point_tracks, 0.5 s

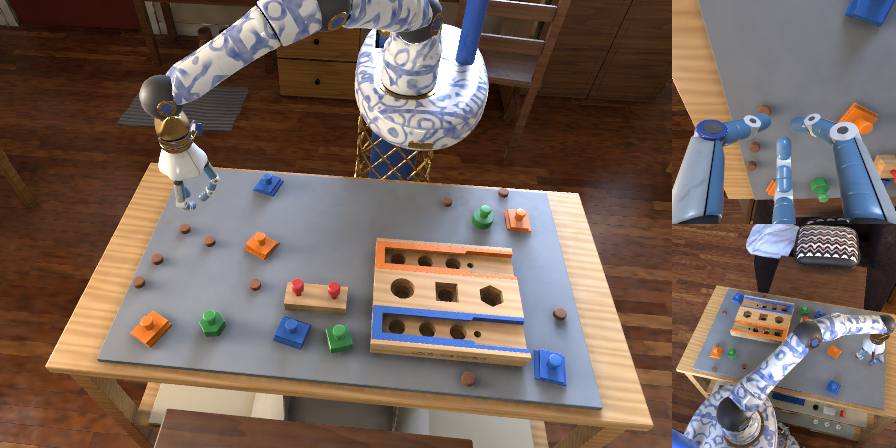R -298 -53 1019, -1 65 76, 79 47 -40, 23, tips 0 -26 144, 14 8 142, -14 8 142. Base. Camera 843, 1 -65 -76
0: (180.1, 154.6, 0.928)
1: (186.8, 193.2, 1.027)
2: (200.6, 202.4, 1.010)
3: (0.000, -0.026, 0.144)
4: (0.014, 0.008, 0.142)
5: (-0.014, 0.008, 0.142)
base: (0.000, 0.000, 0.000)

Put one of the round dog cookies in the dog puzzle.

0: (165.1, 172.5, 0.954)
1: (171.7, 206.1, 1.058)
2: (186.5, 220.7, 1.031)
3: (0.000, -0.027, 0.147)
4: (0.023, 0.014, 0.146)
5: (-0.023, 0.014, 0.147)
base: (0.000, 0.000, 0.001)
